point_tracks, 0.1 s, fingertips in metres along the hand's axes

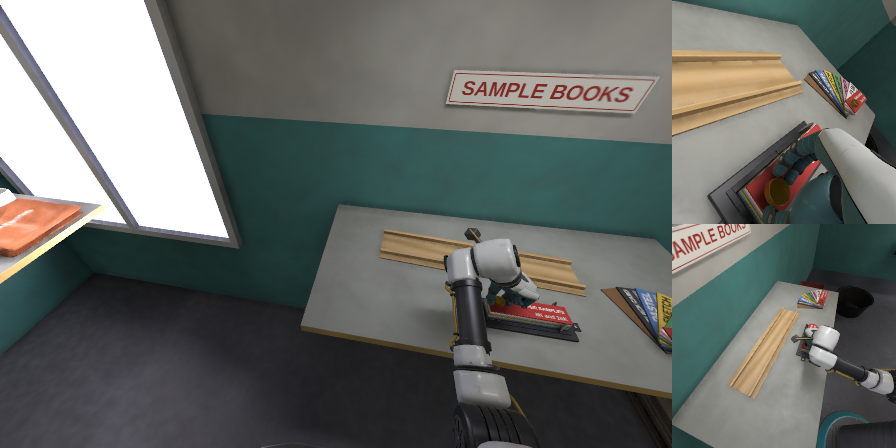R 423 196 686, 0 77 64, 98 -12 14, 30, tips 16 24 125, 24 70 126, 6 69 126, -10 41 57, -22 41 52. Base. Camera 662, 0 -77 -64
0: (519.8, 268.5, 0.609)
1: (490.2, 300.6, 0.683)
2: (507.7, 297.4, 0.690)
3 thumb: (0.016, 0.024, 0.125)
4 index: (0.024, 0.070, 0.126)
5 middle: (0.006, 0.069, 0.126)
6 ring: (-0.010, 0.041, 0.057)
7 little: (-0.022, 0.041, 0.052)
base: (0.000, 0.000, 0.000)

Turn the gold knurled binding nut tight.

0: (519.9, 268.6, 0.609)
1: (494.7, 304.5, 0.674)
2: (504.1, 293.8, 0.698)
3 thumb: (0.015, 0.024, 0.125)
4 index: (0.024, 0.069, 0.125)
6 ring: (-0.010, 0.040, 0.062)
7 little: (-0.022, 0.040, 0.055)
